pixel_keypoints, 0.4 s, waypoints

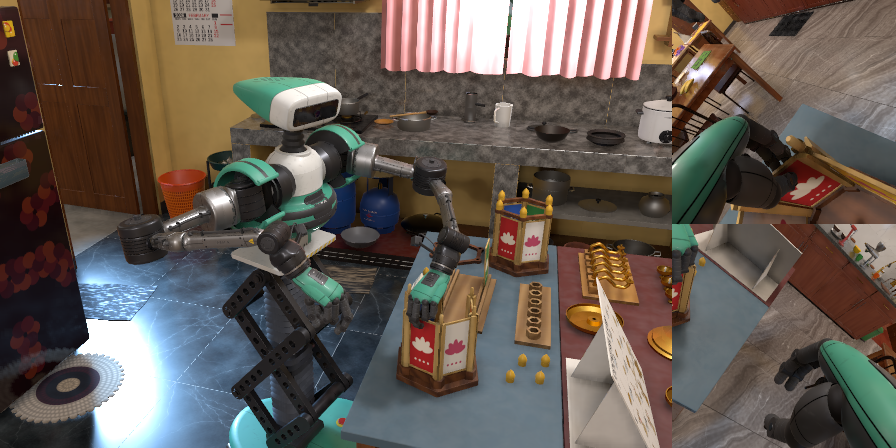R -18 211 1260, 1 92 40, 95 11 -28, 34, tips 15 22 124, 24 71 125, 6 71 125, -10 40 66, -21 39 60. L 215 247 1517, 1 92 38, 69 -29 67, 1, tips 17 -42 123, 22 -59 124, 5 -58 123, -10 -40 66, -22 -39 59. Base. Camera 1031, -2 -92 -40

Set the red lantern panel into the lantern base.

R490573500478644501504650499t500500500i500500500r500500500l501500499 L585581500586640503580648498t500507500i500494501m500494501r500499500l500501500 B500500500
